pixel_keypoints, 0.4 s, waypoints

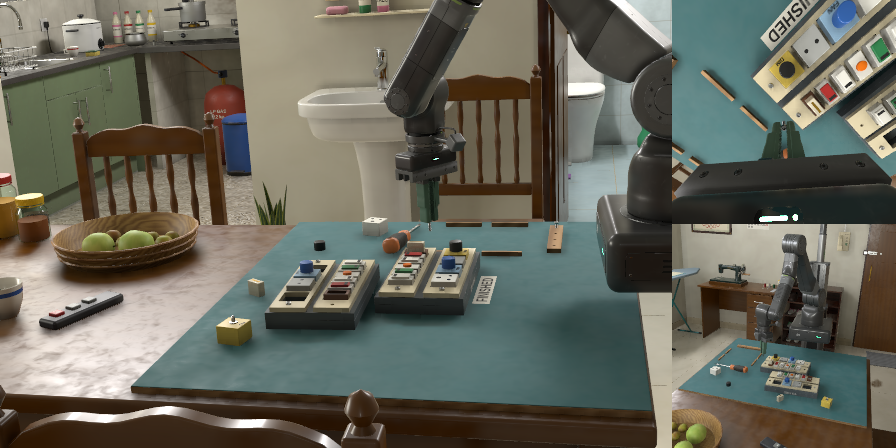R 170 -17 1780, 8 96 26, -78 22 -58, 7. Base. Camera 573, -7 -96 -26

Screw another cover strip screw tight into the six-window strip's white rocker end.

R535403475542498475536503475 B500500500
